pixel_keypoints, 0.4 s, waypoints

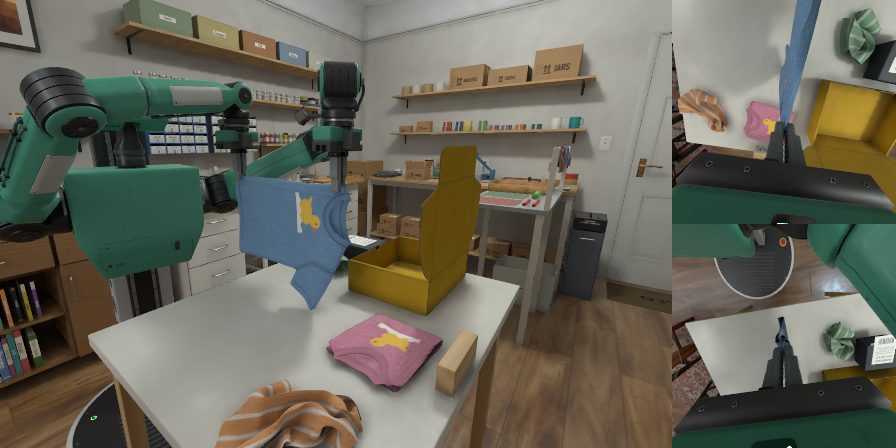R -270 -137 894, 0 97 24, 61 -19 77, 4. L 5 -81 677, -1 97 25, 63 -19 76, 4. Base. Camera 401, 0 -97 -25

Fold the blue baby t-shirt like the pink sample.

R405344505406410508411410501 L507332506508419502504420509 B499499500
